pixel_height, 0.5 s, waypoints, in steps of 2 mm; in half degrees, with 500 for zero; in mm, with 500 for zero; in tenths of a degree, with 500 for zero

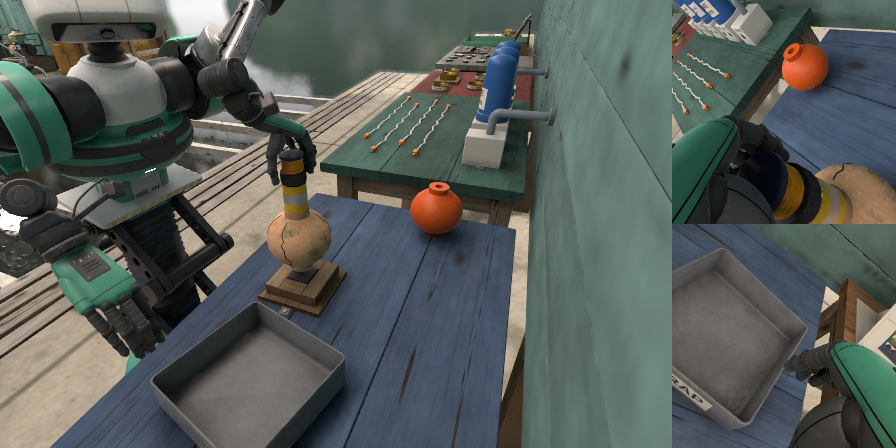R -332 429 415, -6 100 4, 86 7 -51, 96, tips 15 -12 123, 21 106 124, 4 106 125, -13 107 122, -28 104 102. L -97 311 700, 0 100 1, -75 1 -66, 66, tips 15 -6 124, 21 -87 126, 4 -88 125, -12 -88 122, -28 -90 109. Base. Camera 1335, -2 53 85, 100 3 0

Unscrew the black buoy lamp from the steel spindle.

R130322453500500500500 L290172512499629501499t500499500m500500500r500500500l500500500 B500500500
